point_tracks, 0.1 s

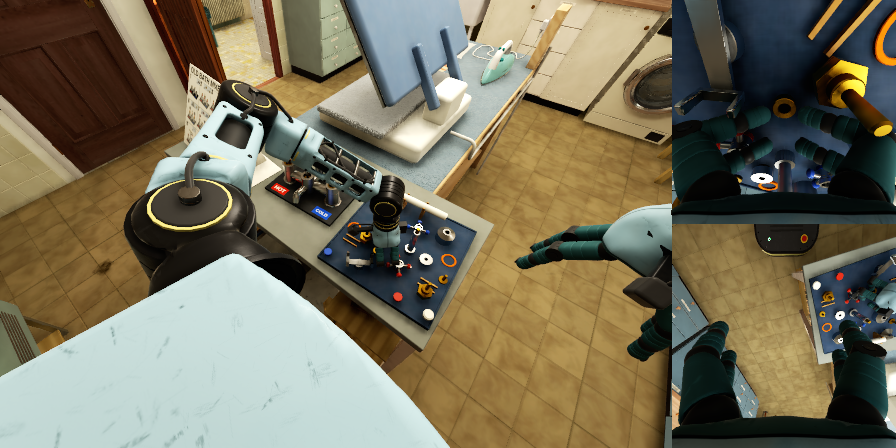R 301 82 314, 0 60 80, -59 -65 48, 112, tips 19 -66 131, 19 66 131, -19 66 131, -19 -66 131. L 133 75 715, 12 59 80, -1 -80 60, 23, tips 19 20 109, 19 -19 109, -19 -19 109, -19 19 109. Base. Head 54 53. Camera 634, 0 -59 -80
0: (695.4, 235.8, 0.218)
1: (648.9, 338.4, 0.283)
2: (532.9, 252.7, 0.346)
3: (0.019, -0.066, 0.131)
4: (0.019, 0.066, 0.131)
5: (-0.019, 0.066, 0.131)
6: (-0.019, -0.066, 0.131)
10: (384.9, 224.7, 0.620)
11: (382.5, 243.8, 0.728)
12: (384.4, 257.2, 0.703)
13: (0.019, 0.020, 0.109)
14: (0.019, -0.019, 0.109)
15: (-0.019, -0.019, 0.109)
16: (-0.019, 0.019, 0.109)
base: (0.000, 0.000, 0.000)
head: (0.942, 0.933)

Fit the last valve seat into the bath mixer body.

0: (695.6, 235.9, 0.218)
1: (649.1, 338.5, 0.283)
2: (533.0, 252.9, 0.346)
10: (384.8, 225.3, 0.621)
11: (382.5, 244.1, 0.730)
12: (384.4, 257.7, 0.704)
14: (0.019, -0.020, 0.109)
16: (-0.019, 0.020, 0.109)
